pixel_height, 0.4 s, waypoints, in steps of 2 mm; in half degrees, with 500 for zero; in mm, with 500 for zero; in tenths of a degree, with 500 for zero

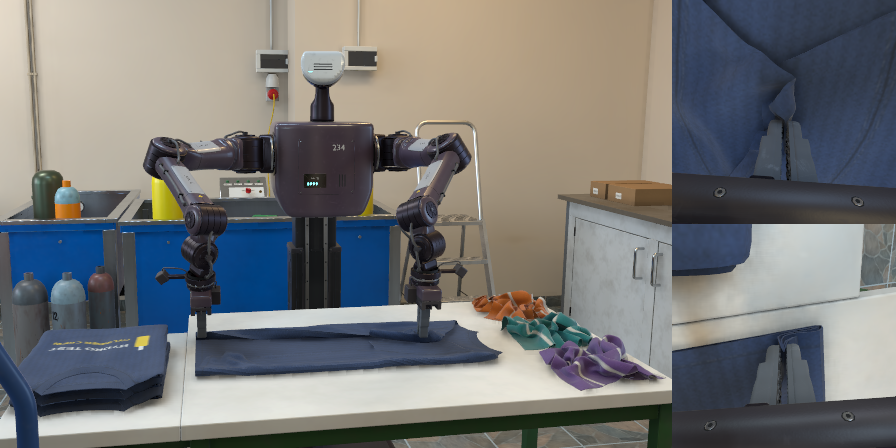R -317 519 1628, -4 97 23, -17 -24 96, 5. L 206 511 1607, -2 100 8, 18 8 -98, 4. Base. Camera 1349, 0 16 99, 100 0 0

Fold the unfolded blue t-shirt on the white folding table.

R201332414500500500513 L422333416500500500514 B500500500
